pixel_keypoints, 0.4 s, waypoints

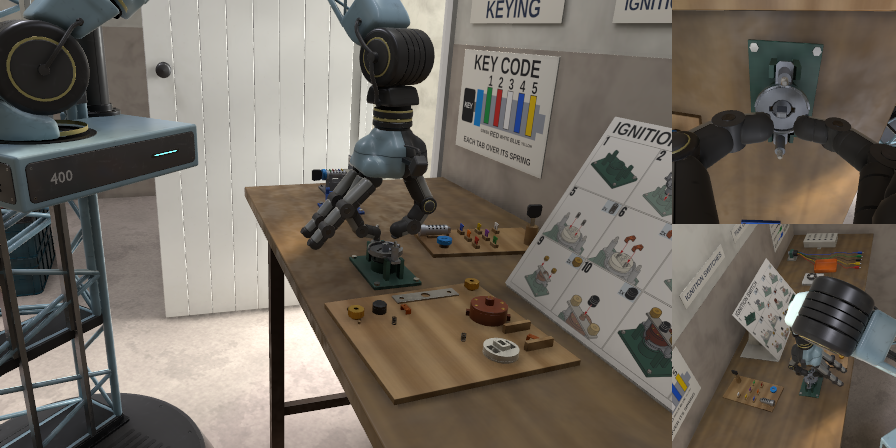R 79 19 898, -3 94 33, -95 7 -29, 16, tips 0 -21 158, 30 125 157, 0 18 160, -30 120 161. Camera 376, 3 -94 -33

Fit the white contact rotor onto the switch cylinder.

R552406499560513500536516499t500500500i500500500m500500500r500506495
